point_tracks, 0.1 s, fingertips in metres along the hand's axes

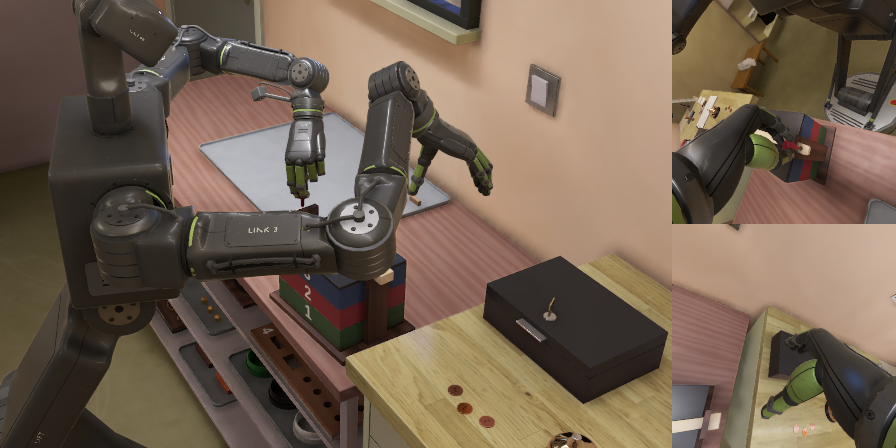R 188 -65 1491, -1 85 53, 98 -10 17, 96, tips 15 -12 123, 21 106 124, 4 106 125, -13 107 122, -28 104 102. L -66 -70 1749, 10 84 53, 16 -54 82, 7, tips 15 -36 125, 24 -59 125, 7 -58 125, -10 -43 56, -22 -42 51. Base. Camera 1108, 0 -84 -54
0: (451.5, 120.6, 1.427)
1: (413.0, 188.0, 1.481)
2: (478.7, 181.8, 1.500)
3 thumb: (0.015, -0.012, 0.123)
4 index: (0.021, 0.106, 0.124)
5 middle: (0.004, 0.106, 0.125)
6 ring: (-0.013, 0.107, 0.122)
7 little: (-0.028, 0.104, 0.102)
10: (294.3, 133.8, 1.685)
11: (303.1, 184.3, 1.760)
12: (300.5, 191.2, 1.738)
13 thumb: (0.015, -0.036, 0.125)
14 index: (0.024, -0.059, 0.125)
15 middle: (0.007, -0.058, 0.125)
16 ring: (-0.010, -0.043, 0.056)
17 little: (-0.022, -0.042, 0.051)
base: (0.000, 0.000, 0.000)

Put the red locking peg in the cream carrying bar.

0: (451.3, 120.5, 1.427)
1: (412.9, 187.9, 1.481)
2: (478.6, 181.6, 1.501)
10: (293.8, 135.7, 1.686)
11: (302.4, 186.8, 1.759)
12: (300.5, 192.0, 1.743)
13 thumb: (0.016, -0.047, 0.122)
14 index: (0.023, -0.054, 0.123)
15 middle: (0.006, -0.052, 0.123)
16 ring: (-0.010, -0.042, 0.056)
base: (0.000, 0.000, 0.001)
